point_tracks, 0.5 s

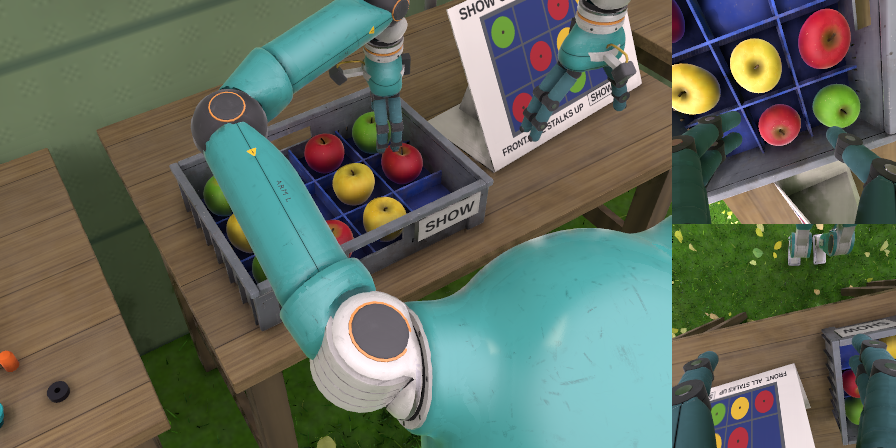R 348 -159 986, 6 69 72, -94 28 -19, 126, tips 0 -75 146, 12 74 147, -12 74 147. L 77 -168 1135, 4 62 78, -15 -77 62, 84, tips 0 51 146, 12 -50 147, -12 -50 147. Base. Camera 852, -6 -69 -72
0: (593.0, 40.1, 0.900)
1: (618.5, 100.8, 1.001)
2: (530.7, 126.3, 0.972)
3: (0.000, -0.075, 0.146)
4: (0.012, 0.074, 0.147)
5: (-0.012, 0.074, 0.147)
10: (381.8, 64.5, 1.041)
11: (375.4, 101.6, 1.167)
12: (387.2, 144.0, 1.103)
13: (0.000, 0.051, 0.146)
14: (0.012, -0.050, 0.147)
15: (-0.012, -0.050, 0.147)
base: (0.000, 0.000, 0.000)

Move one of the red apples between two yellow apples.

0: (593.2, 40.1, 0.900)
1: (618.6, 100.8, 1.001)
2: (530.7, 126.2, 0.972)
10: (402.9, 71.5, 1.057)
11: (399.5, 106.4, 1.184)
12: (403.4, 149.7, 1.120)
13: (0.000, 0.052, 0.145)
